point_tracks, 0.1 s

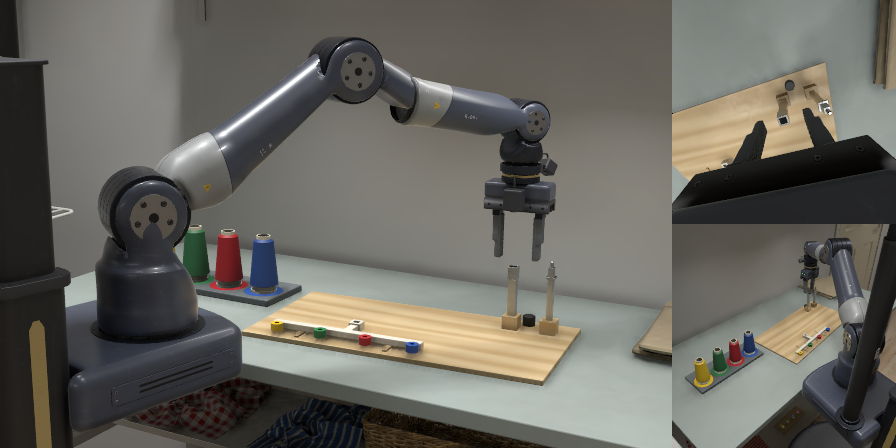R 309 47 1655, 0 98 21, 89 10 -44, 54. Camera 544, 0 -98 -21
0: (519.4, 181.0, 1.630)
1: (495.3, 248.1, 1.671)
2: (537.9, 252.9, 1.638)

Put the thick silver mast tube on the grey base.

0: (518.2, 184.0, 1.630)
1: (499.3, 251.7, 1.666)
2: (531.1, 255.3, 1.643)
